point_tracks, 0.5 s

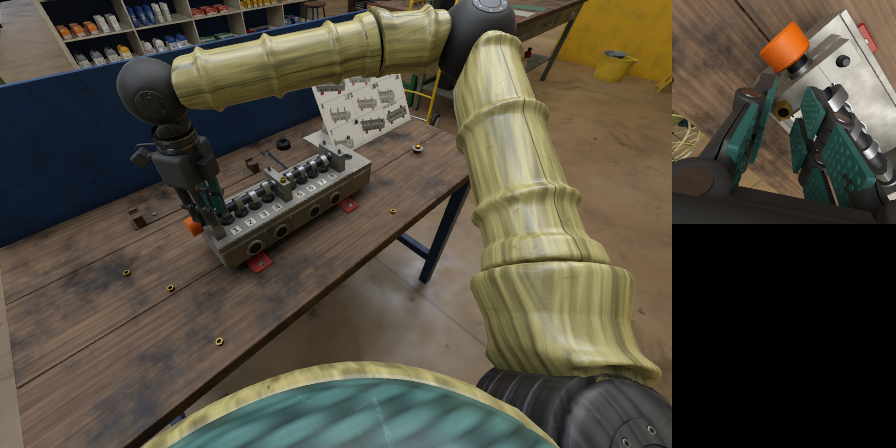R -255 -27 568, -1 68 73, 25 -71 66, 24. Base. Camera 572, 0 -68 -73
0: (184.7, 158.5, 0.481)
1: (201.4, 216.9, 0.554)
2: (213.4, 202.1, 0.583)
base: (0.000, 0.000, 0.000)

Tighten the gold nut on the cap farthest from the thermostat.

0: (184.3, 158.7, 0.480)
1: (204.6, 212.9, 0.561)
2: (210.0, 206.2, 0.575)
